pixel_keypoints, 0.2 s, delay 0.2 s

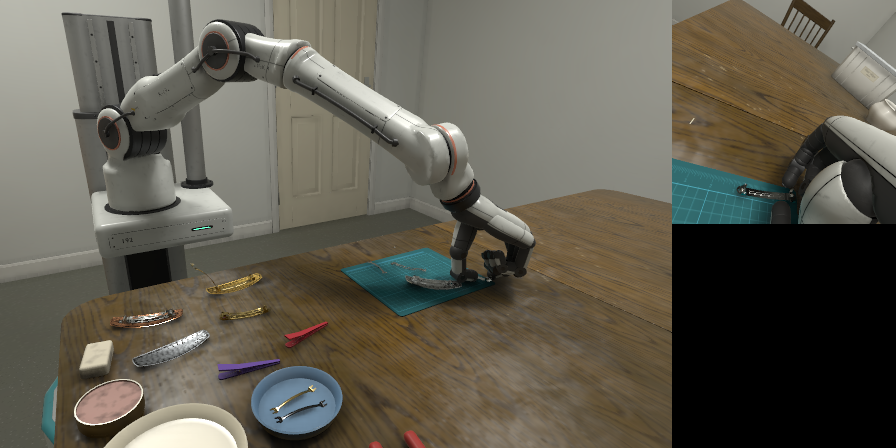R 278 110 777, 0 92 39, 98 -8 19, 8, tips 24 45 154, 25 88 156, 9 62 106, -14 57 94, -30 55 85. Camera 368, 2 -94 -35

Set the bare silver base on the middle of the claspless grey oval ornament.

R652500501638587502649585500t500505500i500494500m500500500r500500499l500500499
